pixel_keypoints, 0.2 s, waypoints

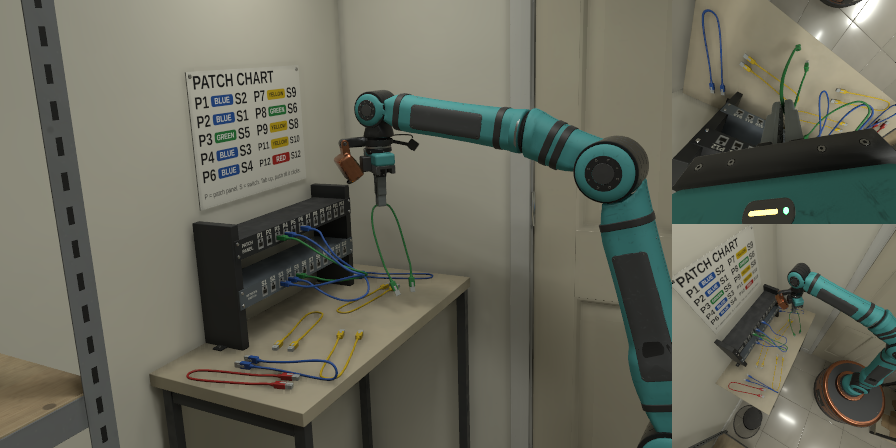R 110 -56 1662, 6 97 23, 23 21 -95, 5. Camera 599, -6 -97 -23

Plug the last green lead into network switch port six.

R542388491545461493543464489
